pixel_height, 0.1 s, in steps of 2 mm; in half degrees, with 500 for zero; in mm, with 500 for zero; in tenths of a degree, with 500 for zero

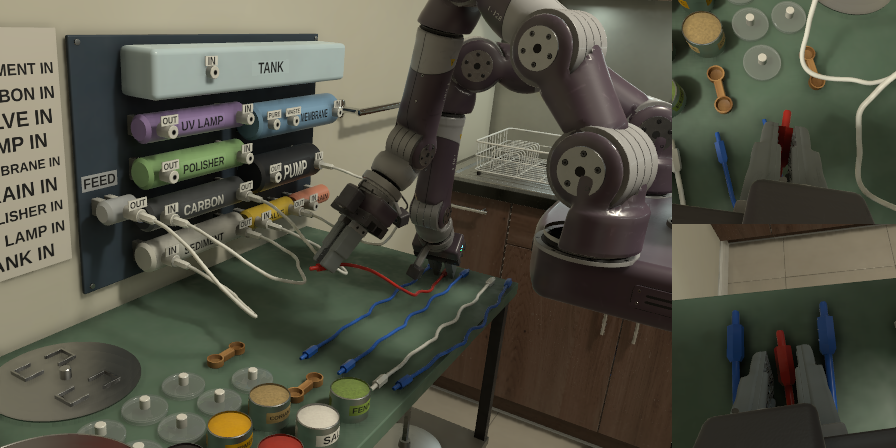R 264 520 1283, 30 75 59, 89 0 -45, 21. L 10 379 943, -55 77 -32, -53 -2 85, 11. Base. Camera 1398, 2 32 95, 100 -6 0

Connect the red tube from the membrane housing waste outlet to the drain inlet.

R444270437499500500499 L326259510500500500490 B500500500
